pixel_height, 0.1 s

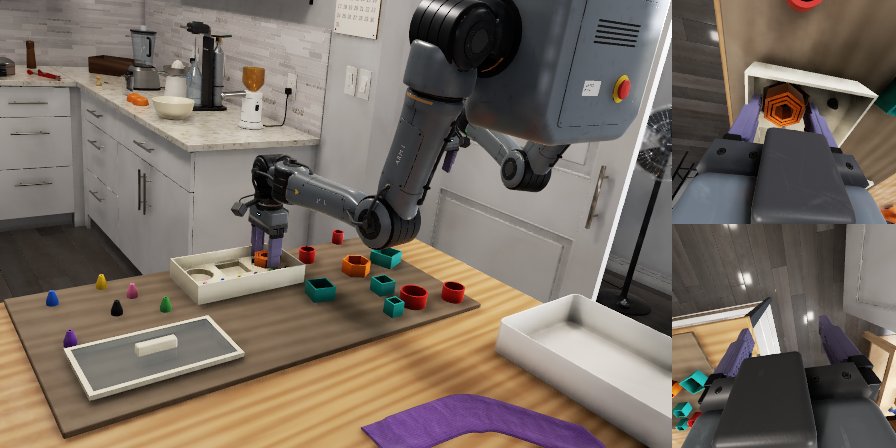R 349 424 1754, -9 98 19, 79 -5 61, 94. L -105 561 1286, 0 100 0, 60 0 -80, 62. Base. Camera 608, 4 34 94, 99 -11 0

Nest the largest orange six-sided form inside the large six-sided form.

L265251057500500500500 B500500500
